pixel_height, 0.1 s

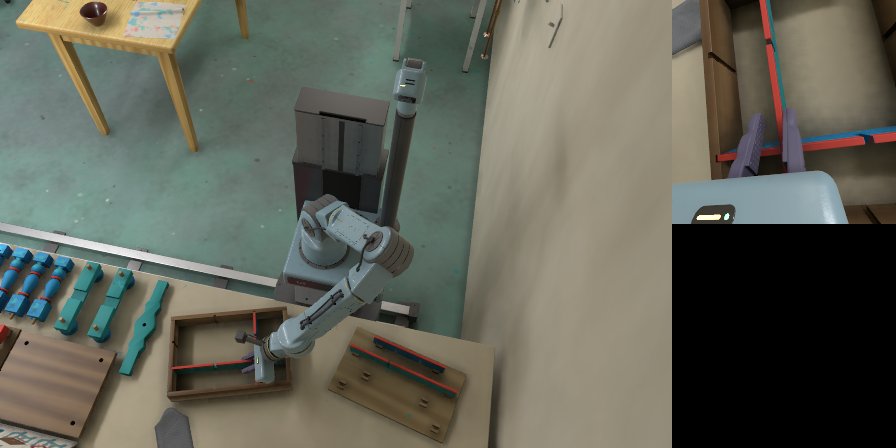R -219 1507 512, -72 69 -8, -11 0 99, 22. Base. Camera 1554, 1 85 53, 100 -1 0

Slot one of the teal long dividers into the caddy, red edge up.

R246359051 B500500500
